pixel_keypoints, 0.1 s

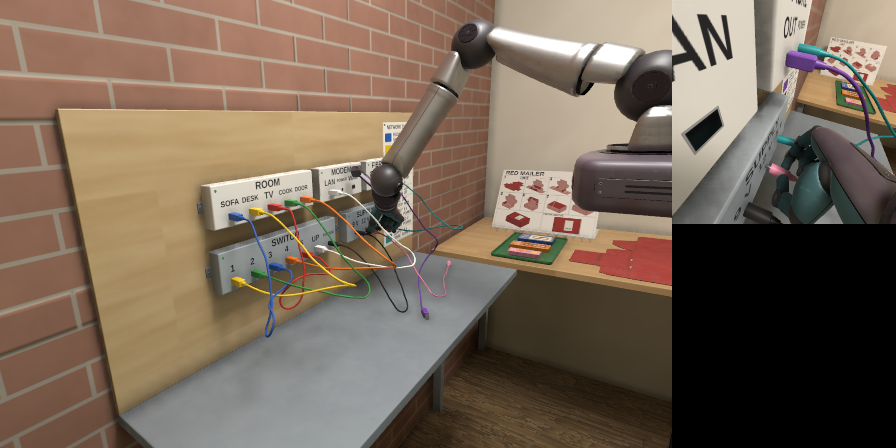R 108 27 1123, -35 79 50, 62 -21 76, 1, tips 17 34 107, 18 55 109, 7 45 63, -10 43 56, -22 42 50. Base. Camera 1278, -4 -97 -24

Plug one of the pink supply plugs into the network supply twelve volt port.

R552459500534510503536508497t504526482i507475477m500500500r500500500l500500500 B500500500
